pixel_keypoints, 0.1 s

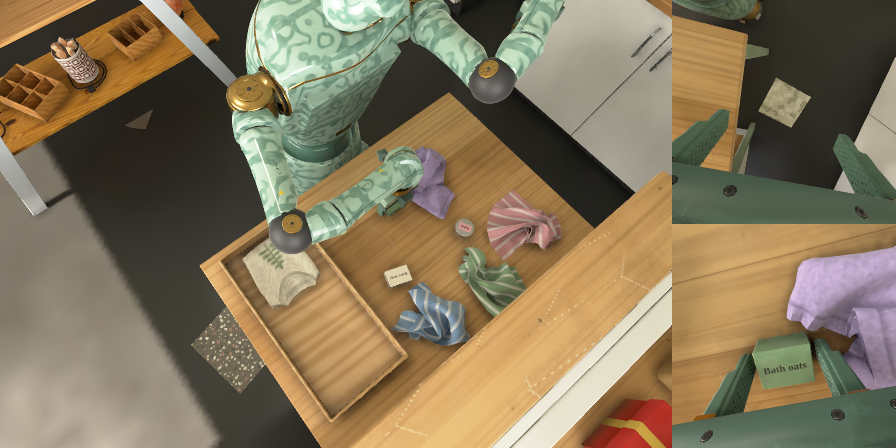R 151 -54 1074, 1 34 94, 79 -58 21, 63. L 484 -479 1013, 1 34 94, 79 -57 20, 110. Base. Camera 1011, -1 -34 -94

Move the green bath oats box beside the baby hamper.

R560440500544481501565457499 L709159500 B500500500
